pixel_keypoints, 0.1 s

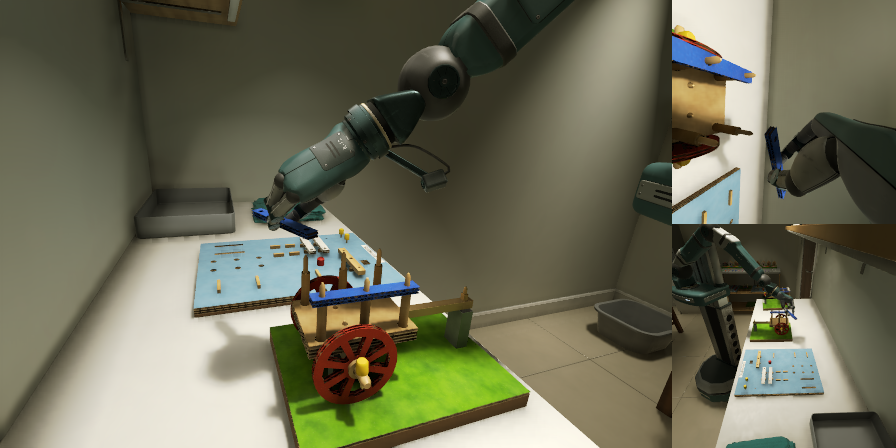R -67 -5 432, -49 53 70, -71 23 -67, 3, tips 15 34 124, 16 60 125, 7 45 63. Base. Camera 326, 5 -95 -30

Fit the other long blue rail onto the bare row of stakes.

R491400497454491495441496502t501508498i501491497m500500500 B533501527
